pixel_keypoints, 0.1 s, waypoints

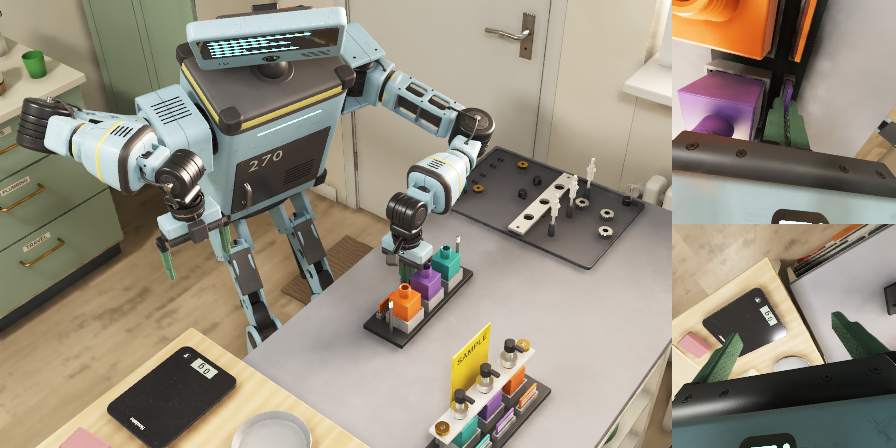R -270 71 1585, 6 78 63, 83 -39 40, 110. L 168 133 1903, 6 78 63, -77 -36 52, 4. Base. Camera 1362, -6 -77 -63

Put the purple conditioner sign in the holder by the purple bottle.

R353481500333572500392532500 L569525501567581500573585502 B500500500
